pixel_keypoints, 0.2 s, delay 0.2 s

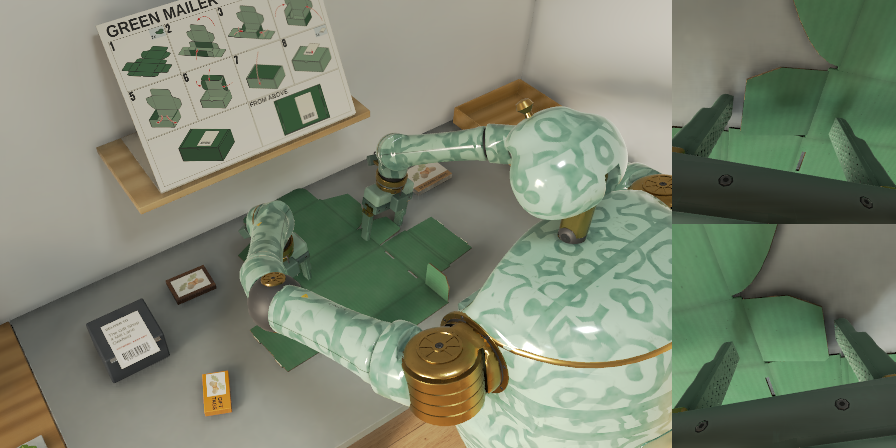R 107 6 1701, -10 77 63, 78 -34 53, 90. L -102 133 1580, 11 65 75, 77 -53 34, 90. Base. Camera 1982, -2 -71 -70

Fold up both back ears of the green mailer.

R553437496524512491559493495 L443534497477560497437606502 B500500500
